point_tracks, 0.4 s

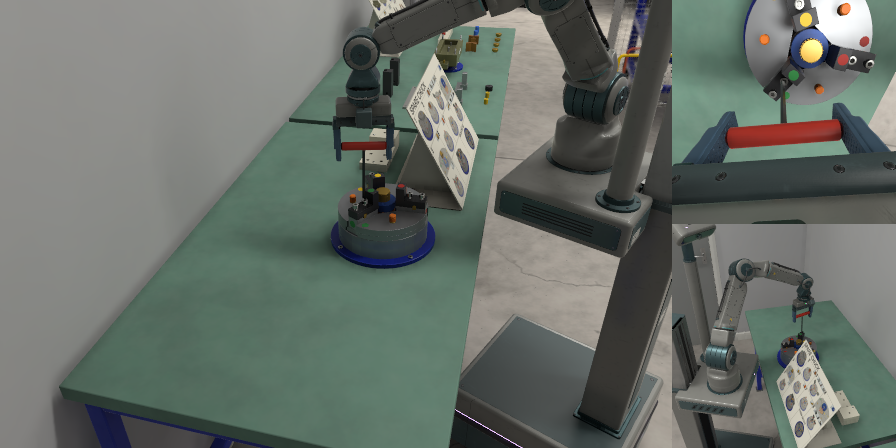R 59 -149 1300, 4 84 54, 100 -3 -2, 95. Base. Camera 1679, -4 -84 -55
0: (362.1, 99.0, 1.235)
1: (335.7, 153.6, 1.301)
2: (389.9, 151.8, 1.299)
base: (0.000, 0.000, 0.000)

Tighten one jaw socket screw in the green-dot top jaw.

0: (362.3, 98.3, 1.236)
1: (348.5, 161.3, 1.267)
2: (377.8, 142.9, 1.335)
